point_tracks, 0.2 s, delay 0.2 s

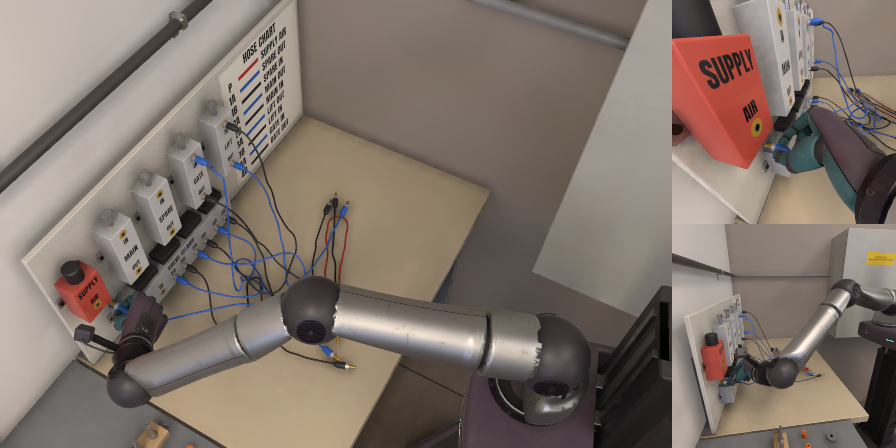R -408 163 1304, -59 2 81, 48 -79 37, 1, tips 16 36 125, 16 59 125, 7 44 65, -10 42 59, -22 40 53. Base. Camera 1280, 0 -59 -80
0: (144.6, 313.9, 1.207)
1: (118.7, 312.8, 1.300)
2: (125.2, 303.7, 1.308)
3: (0.016, 0.036, 0.125)
4: (0.016, 0.059, 0.125)
5: (0.007, 0.044, 0.065)
6: (-0.010, 0.042, 0.059)
7: (-0.022, 0.040, 0.053)
base: (0.000, 0.000, 0.000)

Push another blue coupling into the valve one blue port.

0: (144.7, 314.1, 1.209)
1: (119.0, 312.9, 1.302)
2: (125.2, 304.1, 1.309)
3: (0.017, 0.042, 0.123)
4: (0.016, 0.053, 0.123)
5: (0.007, 0.044, 0.066)
6: (-0.011, 0.042, 0.058)
7: (-0.021, 0.040, 0.053)
